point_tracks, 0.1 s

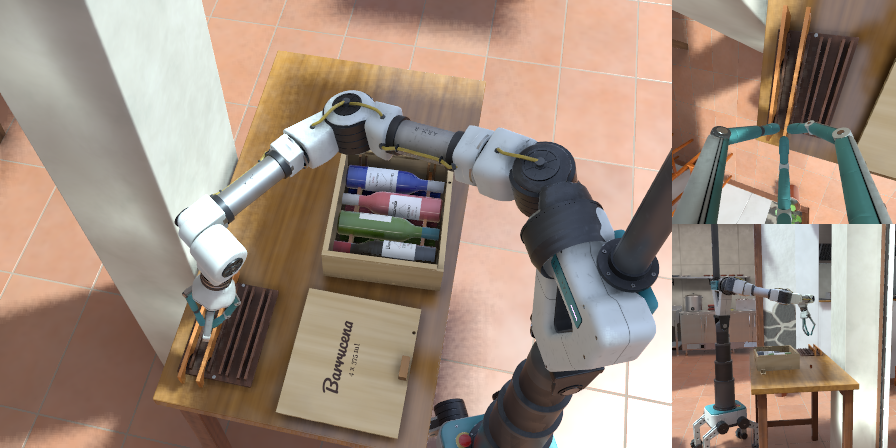R -268 214 1600, -21 55 81, 82 54 -16, 12, tips 0 -14 198, 10 6 197, -10 6 197. Base. Camera 1611, -3 -52 -85
0: (211.5, 298.0, 1.503)
1: (200.9, 320.8, 1.602)
2: (213.1, 329.5, 1.597)
3: (0.000, -0.014, 0.198)
4: (0.010, 0.006, 0.197)
5: (-0.010, 0.006, 0.197)
base: (0.000, 0.000, 0.000)

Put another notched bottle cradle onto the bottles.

0: (209.1, 290.1, 1.537)
1: (201.8, 312.9, 1.640)
2: (220.9, 320.4, 1.634)
3: (0.000, -0.019, 0.199)
4: (0.016, 0.010, 0.199)
5: (-0.017, 0.010, 0.199)
